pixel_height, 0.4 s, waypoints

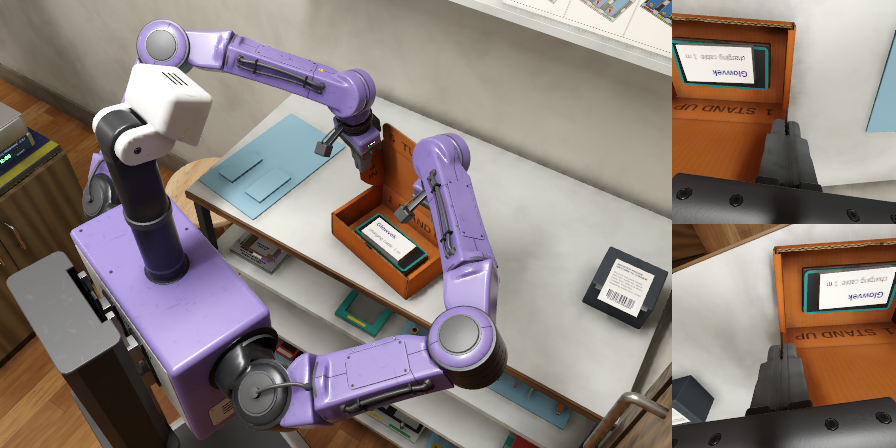R 202 957 790, 14 98 13, -74 2 67, 2. L 57 957 957, 15 98 12, -56 -1 83, 2. Base. Camera 1131, 0 77 64, 100 0 0

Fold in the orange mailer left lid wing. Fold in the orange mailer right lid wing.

R434225169508519496501 L362168168502480492501 B500500500
